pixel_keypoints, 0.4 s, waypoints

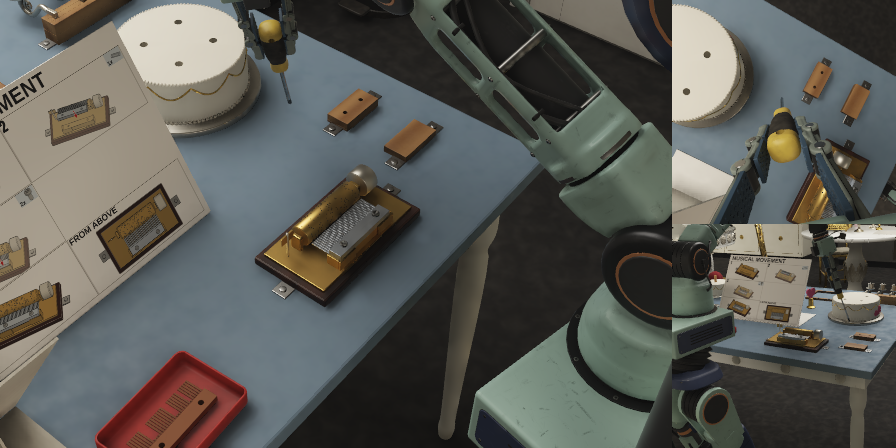R -87 -253 1437, 12 46 88, 99 -15 -5, 31. Base. Camera 1859, 1 -68 -73

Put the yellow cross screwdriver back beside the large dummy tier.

R414169534425241535438246533 B500500500
